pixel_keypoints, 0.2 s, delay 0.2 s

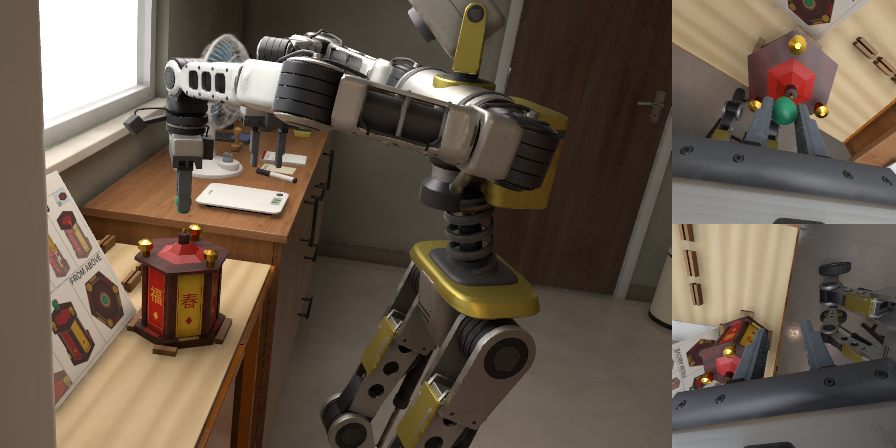R -140 -126 1283, -12 93 35, 94 0 33, 38. L -262 -41 1100, -12 93 35, -28 -37 89, 26. Base. Camera 1373, 12 -93 -35

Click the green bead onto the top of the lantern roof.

R435316500 L352375519349471508350477529 B500500500
